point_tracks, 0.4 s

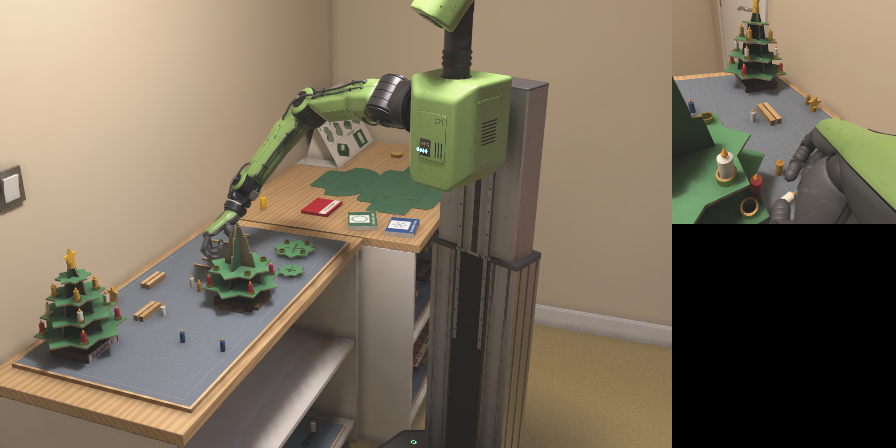R -310 100 2039, 18 98 -4, -93 16 -32, 12, tips 18 28 106, 18 66 107, 7 44 74, -10 40 66. Base. Camera 949, -1 -92 -38
0: (214.5, 216.5, 2.044)
1: (227.6, 258.5, 2.044)
2: (216.3, 260.5, 2.034)
3: (0.018, 0.028, 0.106)
4: (0.018, 0.066, 0.107)
5: (0.007, 0.044, 0.074)
6: (-0.010, 0.040, 0.066)
base: (0.000, 0.000, 0.000)

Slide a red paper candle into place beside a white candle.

0: (216.7, 220.6, 2.028)
1: (229.4, 263.1, 2.027)
2: (218.0, 265.0, 2.017)
5: (0.007, 0.043, 0.073)
6: (-0.010, 0.040, 0.065)
